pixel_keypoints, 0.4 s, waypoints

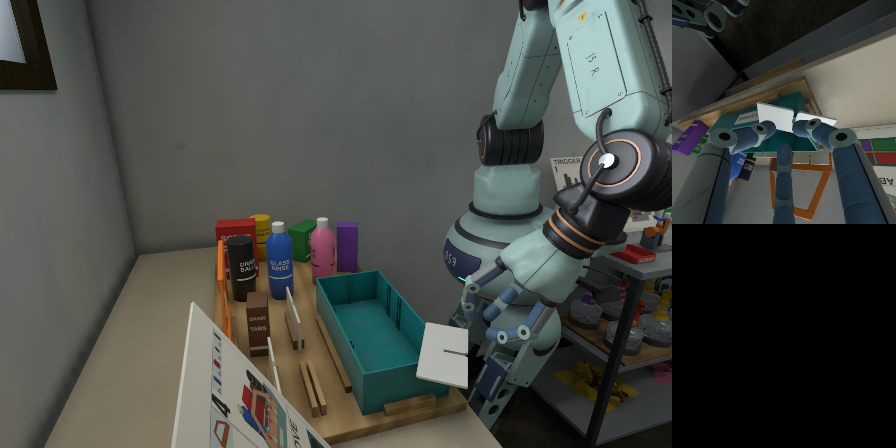R 211 132 523, -38 74 55, -64 22 -73, 24, tips 0 -20 147, 17 10 146, -17 10 147. Base. Camera 455, 0 -94 -33

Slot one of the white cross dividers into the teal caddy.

R732584476657636496657674483t500500500i500500500m500500500 B500500500
